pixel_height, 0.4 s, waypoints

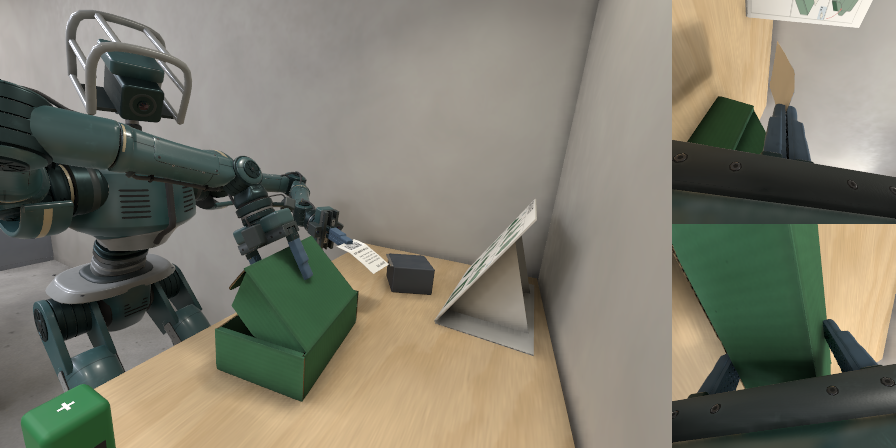R -79 233 538, 45 87 -18, 81 -49 -33, 83. L 40 217 747, 61 17 -77, 11 -99 -13, 0. Base. Camera 360, 1 22 97, 100 -6 0

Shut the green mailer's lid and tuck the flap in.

R282275131508500522513 L346242143500499500501 B500500500
